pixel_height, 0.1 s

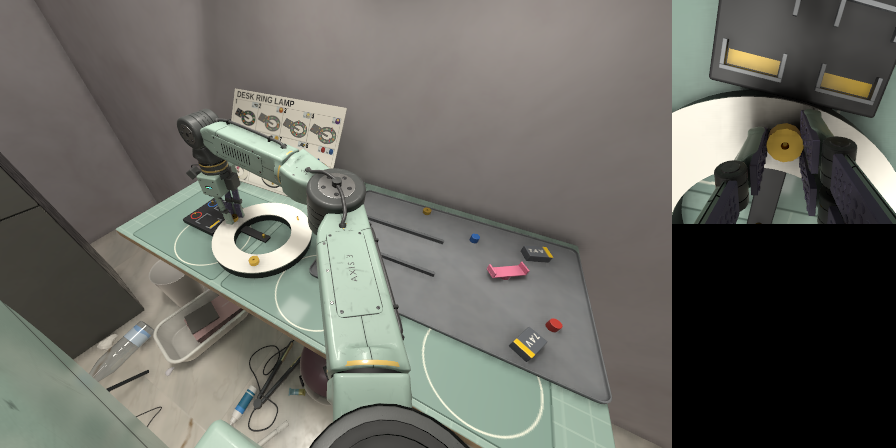R -293 473 546, 0 100 0, 26 0 97, 22. Base. Head 28 43. Camera 520, 0 68 73, 100 0 0

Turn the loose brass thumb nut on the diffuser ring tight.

R232213047501499500515 B500500500
